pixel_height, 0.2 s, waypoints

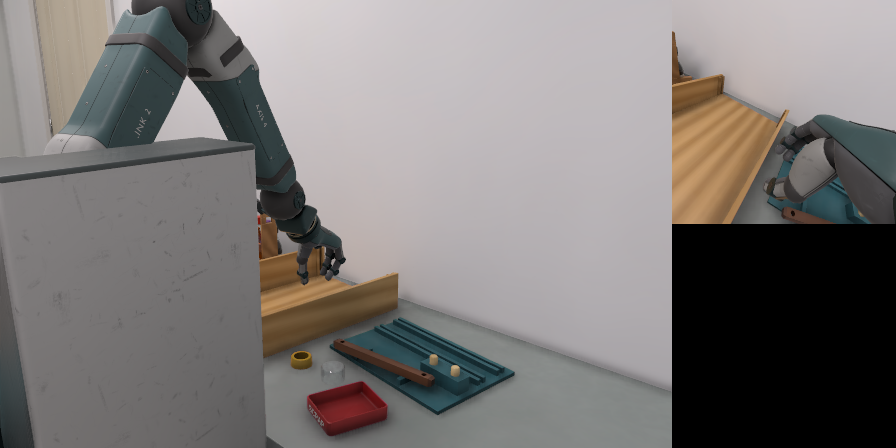R -42 400 1080, -15 96 25, 79 -4 61, 37, tips 15 21 124, 24 73 126, 6 73 126. Base. Camera 555, 0 26 97, 100 0 0

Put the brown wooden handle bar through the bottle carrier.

R315274155500500500499t500500500i500501500m500500500 B444500498
